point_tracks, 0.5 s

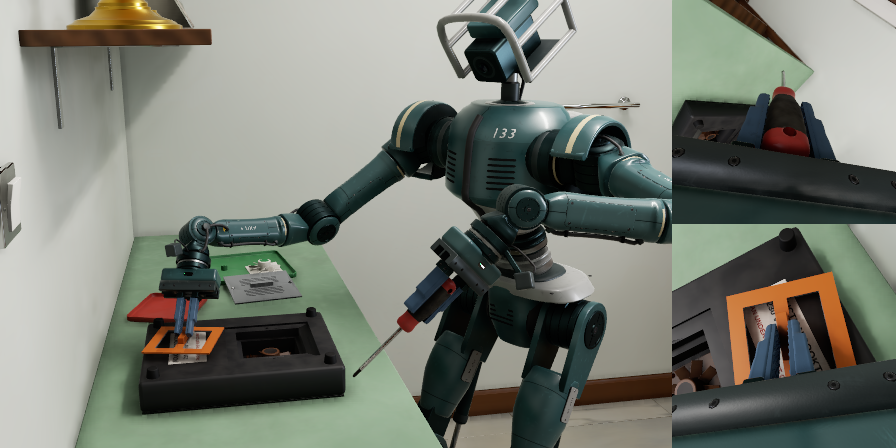R -294 204 1472, -4 88 -47, -100 -1 7, 11. L 124 124 1118, -70 72 6, -55 -47 -69, 31. Base. Camera 659, -1 -97 -25
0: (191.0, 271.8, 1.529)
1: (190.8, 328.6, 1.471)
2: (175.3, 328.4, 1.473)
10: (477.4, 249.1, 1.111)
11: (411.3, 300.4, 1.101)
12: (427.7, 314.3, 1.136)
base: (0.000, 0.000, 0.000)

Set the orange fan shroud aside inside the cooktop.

0: (190.4, 273.7, 1.530)
1: (187.3, 330.5, 1.473)
2: (177.1, 330.3, 1.474)
10: (477.7, 248.8, 1.111)
11: (416.5, 304.4, 1.111)
12: (423.0, 309.9, 1.125)
